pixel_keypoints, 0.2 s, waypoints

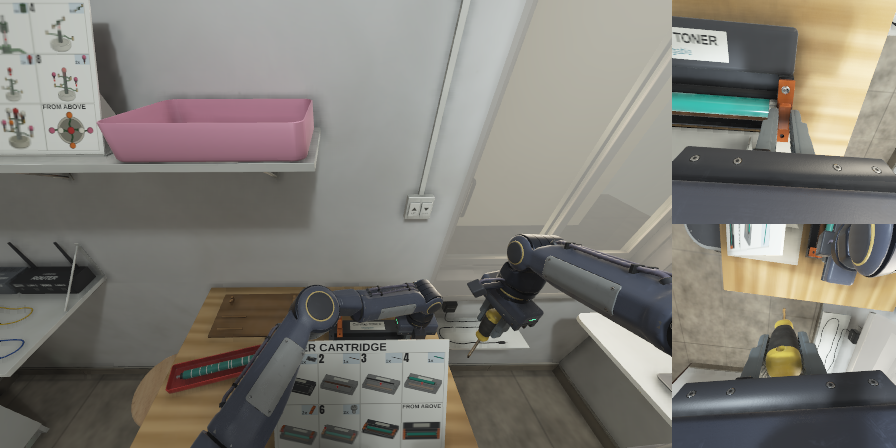R 356 233 559, 0 81 59, -22 -58 79, 32. L 236 372 770, 0 81 59, 100 0 0, 13. Base. Camera 821, 0 -81 -59

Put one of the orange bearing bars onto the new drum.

R674598500655654523649642478 L580641503575673503568673503 B500500500
